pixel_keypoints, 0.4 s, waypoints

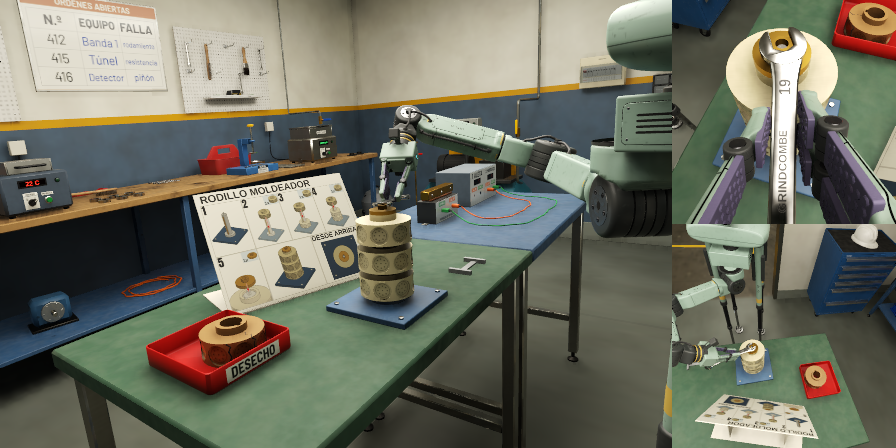R 129 -70 1070, -23 79 -56, -93 -1 36, 20. Base. Camera 1213, -8 -97 -22

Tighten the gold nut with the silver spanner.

R579398482567454492560454489 B500500500
